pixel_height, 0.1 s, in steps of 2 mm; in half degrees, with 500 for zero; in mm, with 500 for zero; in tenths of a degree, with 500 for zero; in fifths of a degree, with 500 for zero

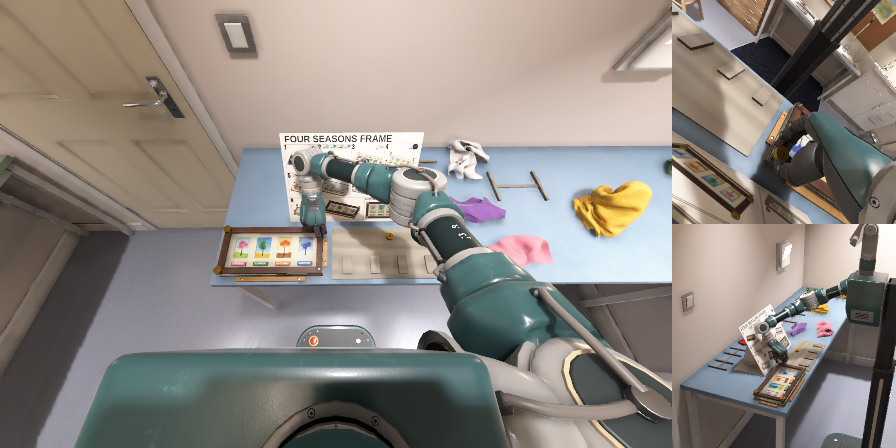R -52 664 342, 1 100 1, 7 1 -100, 16, tips 13 33 123, 25 64 125, 6 65 124, -9 40 63, -21 39 57. Base. Head 0 62. Camera 1495, 0 88 47, 100 0 0

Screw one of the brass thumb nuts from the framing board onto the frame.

R320226416500553501484t505521492i497490497m499487495r499500498l500501498 B500500500
